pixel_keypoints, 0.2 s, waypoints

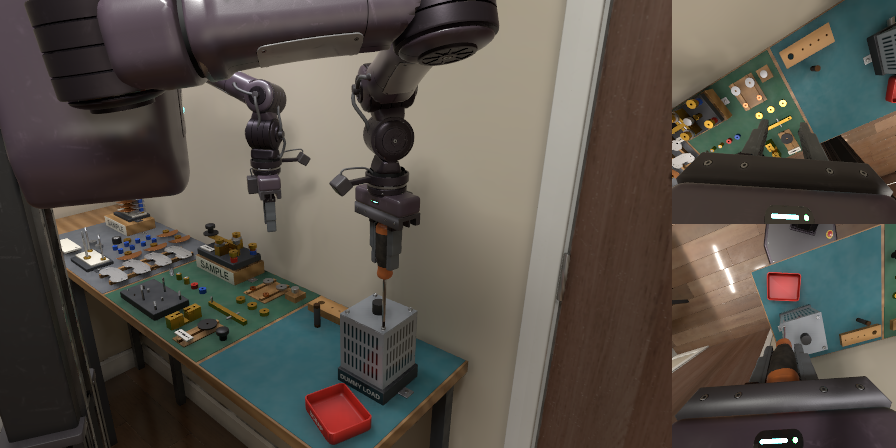R 83 59 830, 1 93 36, -58 -29 76, 29. L -154 -4 1143, 1 93 36, 24 35 -91, 44. Base. Camera 647, -1 -93 -36

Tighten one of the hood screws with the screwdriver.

R549451501549556512546549490 L430422500 B500500500
